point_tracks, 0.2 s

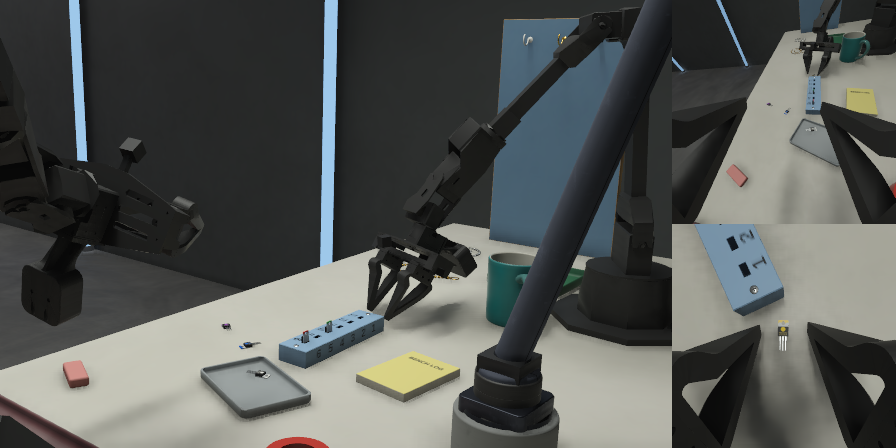R 69 125 1076, -46 89 -7, -51 -20 84, 41. L -170 -5 747, 35 15 92, 86 34 -39, 66. Camera 367, 2 -98 -21
0: (418.9, 235.3, 1.084)
1: (394.0, 314.6, 1.050)
2: (370.6, 302.2, 1.101)
10: (89.1, 195.8, 0.637)
11: (200.8, 232.4, 0.731)
12: (135.5, 204.0, 0.764)

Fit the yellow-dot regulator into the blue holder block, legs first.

0: (418.8, 237.1, 1.084)
1: (390.0, 314.2, 1.059)
2: (373.9, 305.7, 1.093)
10: (89.2, 195.4, 0.637)
11: (200.8, 232.2, 0.731)
12: (135.5, 203.7, 0.764)
